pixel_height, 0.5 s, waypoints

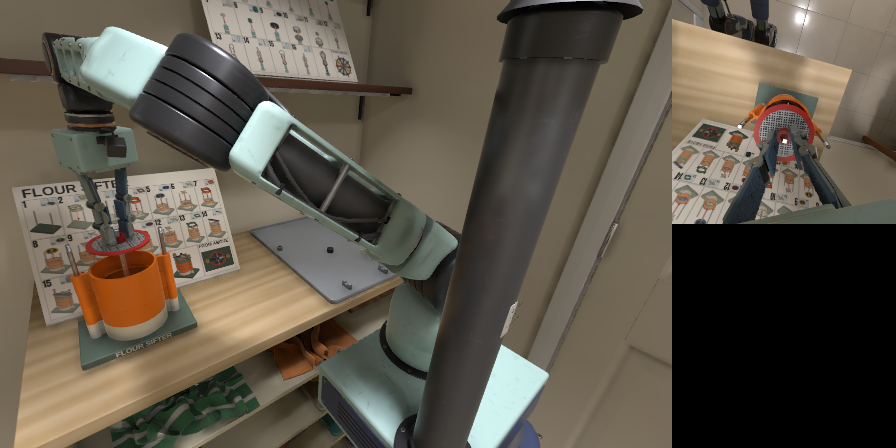R -393 267 527, -2 100 1, -38 0 -93, 21. Base. Camera 499, 2 40 92, 100 -6 0

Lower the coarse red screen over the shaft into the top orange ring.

R120249192502500504479 B500500500
